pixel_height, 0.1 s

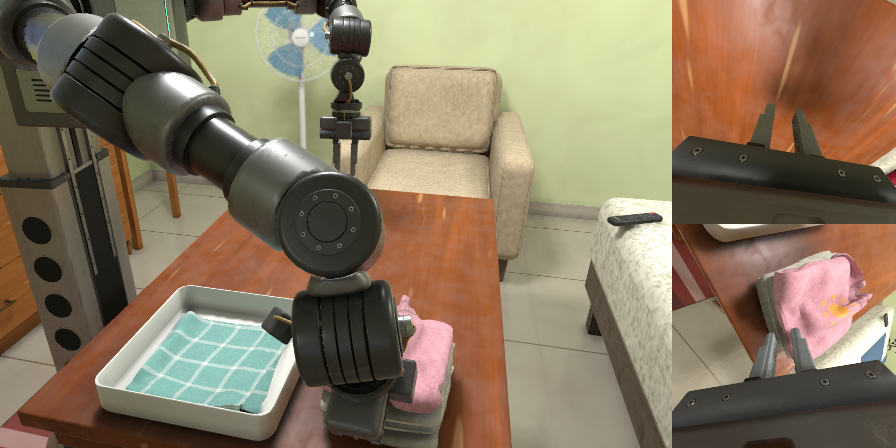R 42 412 424, 16 83 54, 24 -56 79, 20. L 19 409 1123, -2 99 -14, 99 0 -15, 24. Camera 510, 0 44 90, 100 0 0

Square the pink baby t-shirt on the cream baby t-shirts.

R374391111494500502500 L344169101
